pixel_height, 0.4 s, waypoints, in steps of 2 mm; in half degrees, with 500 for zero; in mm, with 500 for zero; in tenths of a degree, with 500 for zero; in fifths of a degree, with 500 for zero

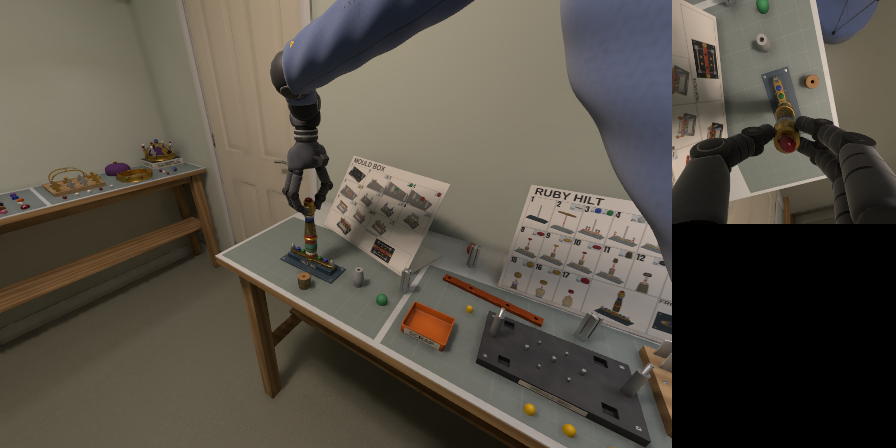R -75 304 683, 0 100 -1, -82 0 -57, 25, tips 0 -24 176, 15 24 178, -15 25 178. Base. Head 2 28. Camera 1365, 0 47 88, 100 0 0

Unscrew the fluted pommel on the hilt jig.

R308203531500394501485t500527488i500478492m500479493 B500500500
